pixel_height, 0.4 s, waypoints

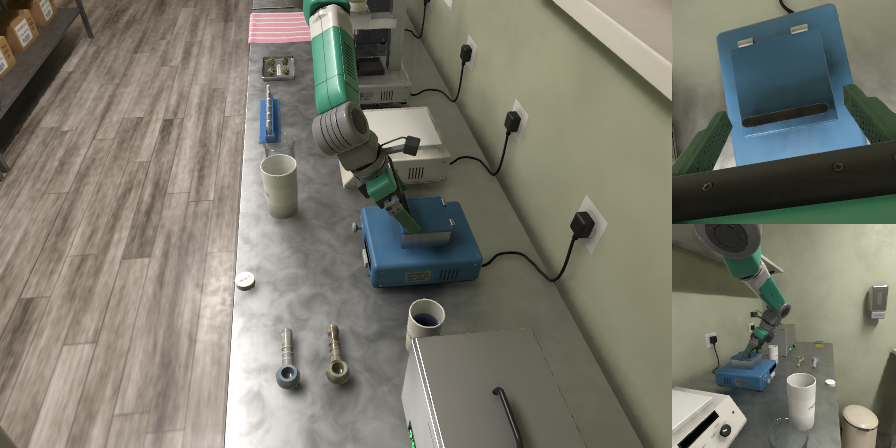R 134 626 707, 57 82 6, 10 0 -99, 110. Camera 771, 0 69 72, 100 0 0

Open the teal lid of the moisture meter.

R405205145500500500469
